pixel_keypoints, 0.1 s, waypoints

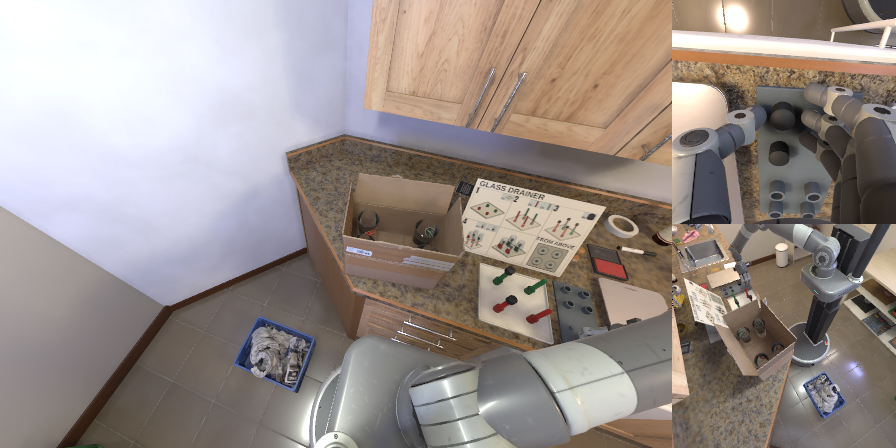R 852 411 817, 0 60 80, -95 -26 19, 39, tips 0 -32 176, 30 29 178, 0 30 179, -30 30 178. Base. Camera 1849, 0 -59 -80

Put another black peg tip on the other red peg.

R797676500770692501753685499t500505500i500495500m500494499r500495500 B500500499
